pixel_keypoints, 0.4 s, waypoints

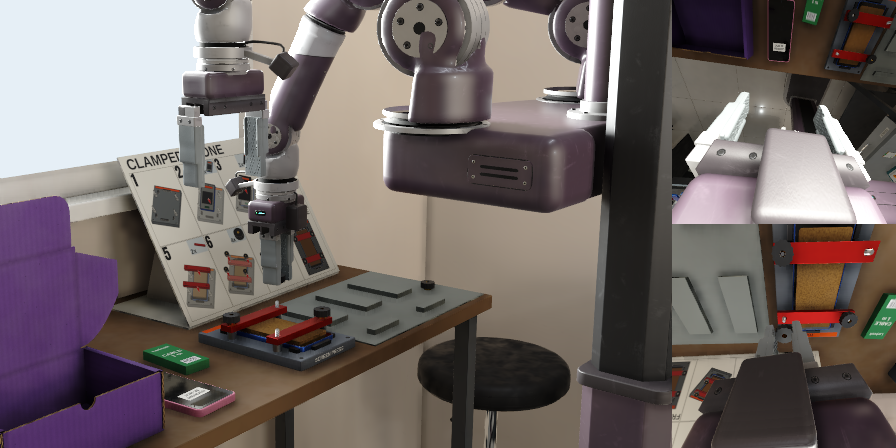R -92 79 1522, 0 98 22, -46 19 -87, 24. L -136 -65 1189, 0 98 22, 64 -16 75, 94. Base. Camera 497, 0 -98 -22

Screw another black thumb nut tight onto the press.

R440472502446579499435587504 L387274500422412500355429500 B500500500
